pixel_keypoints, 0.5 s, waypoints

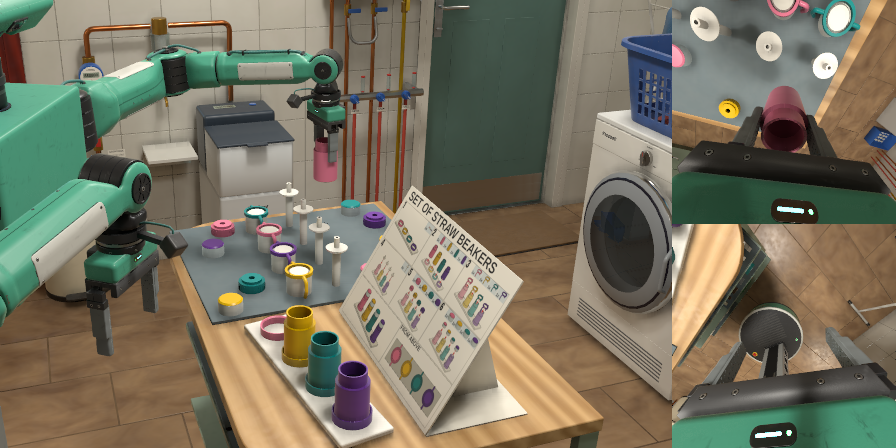R -287 138 1149, -2 91 41, -30 38 -87, 110. L -25 -170 1978, -1 91 41, -47 -37 80, 57. Base. Camera 873, 2 -91 -41

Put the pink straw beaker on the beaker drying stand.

R286531499317615500268683500 L476329423470401423483414425 B500500500
